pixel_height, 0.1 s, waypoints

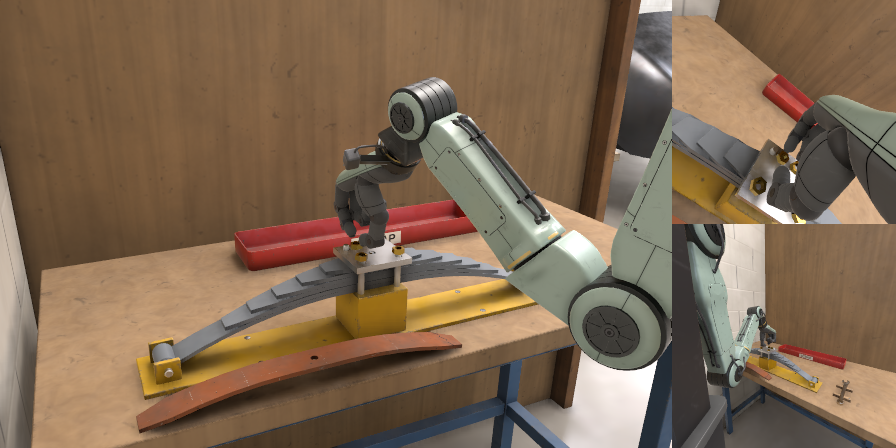R 38 362 877, 0 100 2, -45 -2 89, 11, tips 22 35 129, 23 78 130, 8 52 89, -13 48 80. Base. Camera 516, 0 35 94, 100 0 0

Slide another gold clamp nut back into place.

R357238152500485501501t500499500i500500500m500500500r500500500 B500500500
